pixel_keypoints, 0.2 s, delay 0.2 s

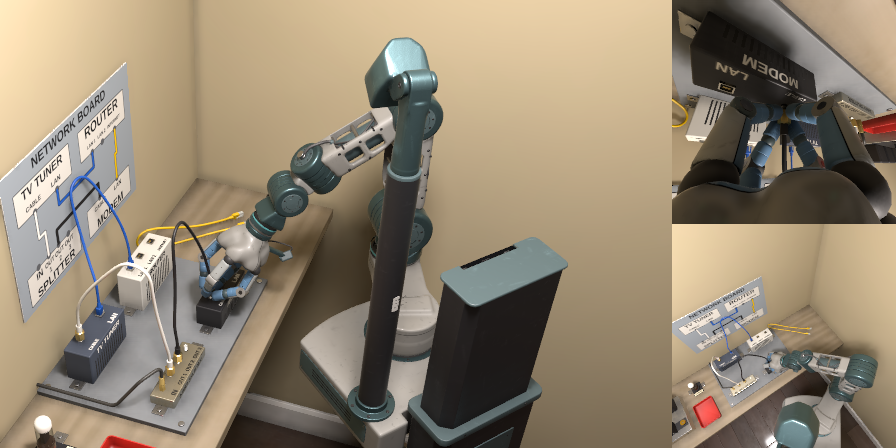R -253 130 1816, -61 72 33, -29 18 -94, 12, tips 0 -16 156, 17 0 157, 0 16 157, -15 0 157. Base. Camera 1312, 7 -79 -61

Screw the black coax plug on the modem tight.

R405559473380596493371593503t500513493i477500487m500477486r522500487 B500500500
